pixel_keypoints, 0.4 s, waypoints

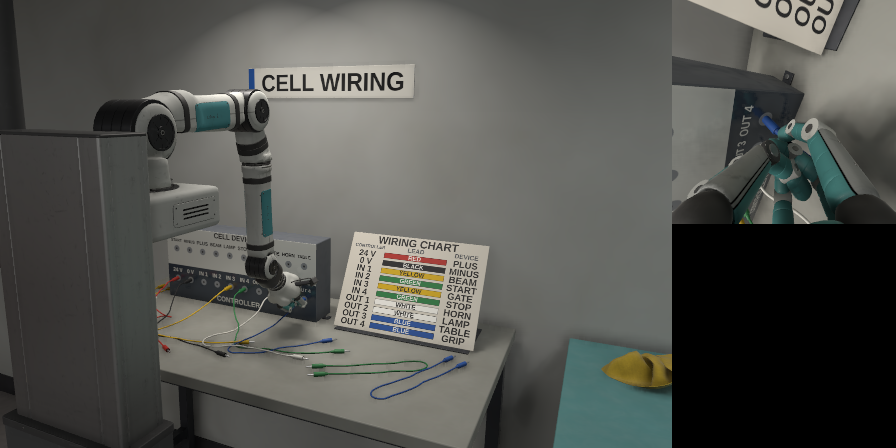R -117 238 1669, 32 51 80, -76 64 -10, 15, tips 0 29 98, 5 -5 141, -7 -11 122, -5 3 140, -26 -8 109. Base. Camera 643, 1 -98 -20

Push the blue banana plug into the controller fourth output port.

R445591500466608500455623500t500499502i508501505m498498496r497508505l500500500
